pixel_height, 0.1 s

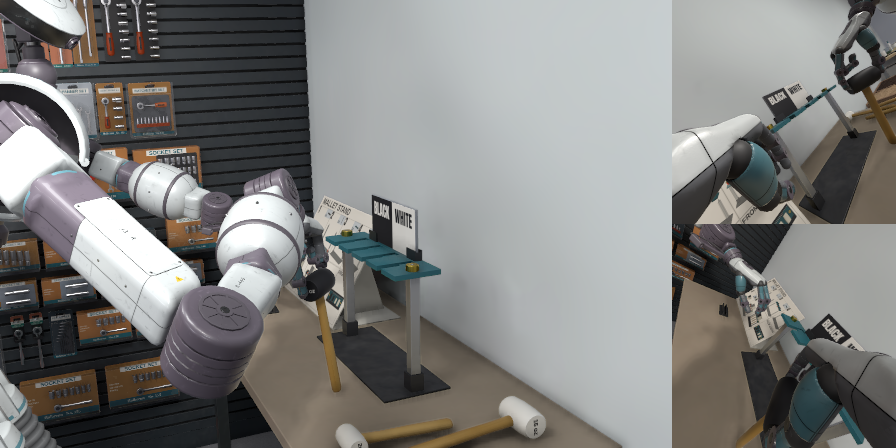R -66 440 1449, 18 98 7, 38 -13 92, 56, tips 22 5 153, 21 108 154, 9 55 82. L -132 490 1789, 54 82 -19, -78 57 26, 20, tips 22 -38 153, 30 -78 155, 6 -78 155. Base. Camera 693, -1 22 98, 100 4 0

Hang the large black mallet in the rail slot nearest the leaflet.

R313278252508498519485t500506500i500494500m500500500 L291259203500500500499t500500500i500499500 B500500500
